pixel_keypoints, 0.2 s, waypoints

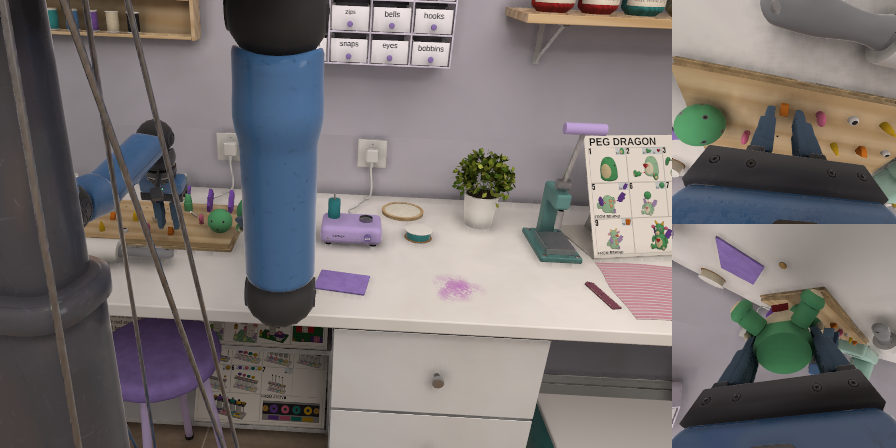R -182 -31 1259, -44 7 89, -63 68 -37, 72. L -397 -5 1343, -3 82 57, -100 -5 2, 26. Base. Camera 626, 4 -91 -42

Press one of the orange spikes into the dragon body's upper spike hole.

R437469499430459498405495501 L327438504324502504343503504 B500500500
